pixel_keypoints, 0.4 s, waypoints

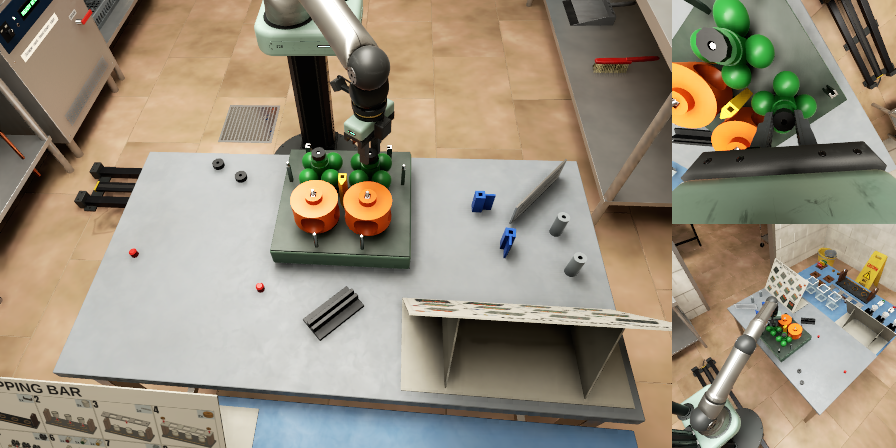R 75 -156 1017, 7 57 82, 64 -66 40, 29. Base. Camera 912, -7 -57 -82

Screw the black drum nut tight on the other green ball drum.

R533332500524393511542395488 B500501500
